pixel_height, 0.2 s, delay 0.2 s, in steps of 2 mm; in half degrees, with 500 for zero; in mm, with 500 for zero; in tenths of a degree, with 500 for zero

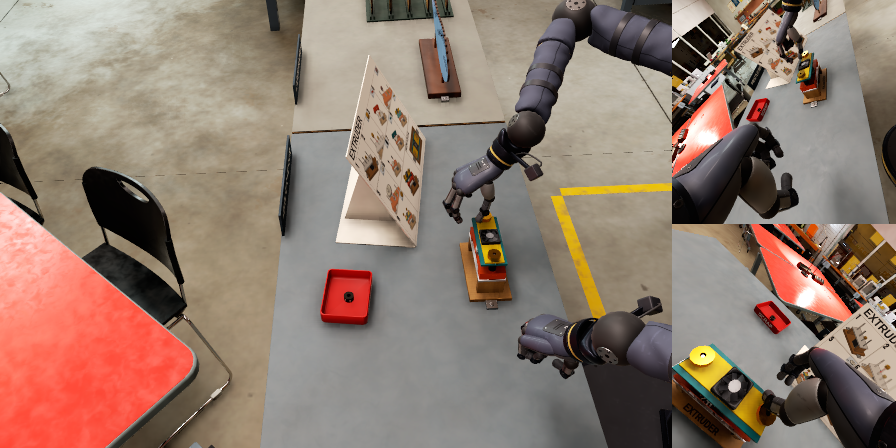R 223 958 991, 0 100 0, -99 0 -15, 25, tips 33 32 122, 24 72 126, 6 72 125, -10 40 66, -22 39 59. L 287 925 593, 0 100 0, 57 0 -82, 13, tips 17 -27 106, 17 -68 108, 7 -43 74, -10 -40 66, -21 -39 59. Base. Camera 1923, -5 70 71, 100 7 0

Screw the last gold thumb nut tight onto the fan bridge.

R484214482501499500517t477482503i500500500m500500500r500500500l500500500 L545358500500500500500t501500501i501500500m500500500r500500500l500500500 B500500500
